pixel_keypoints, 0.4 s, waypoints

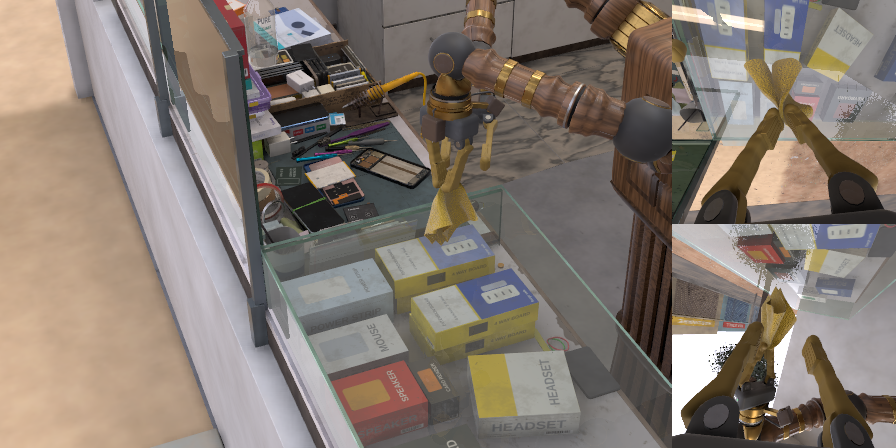R 219 -111 1897, -15 86 -50, 98 7 -17, 50. L 174 -68 1773, 0 87 49, 66 37 -65, 3. Camera 1365, -5 -79 -61

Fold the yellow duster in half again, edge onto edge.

R633281485607364485649368485 L613290483615401483602392484
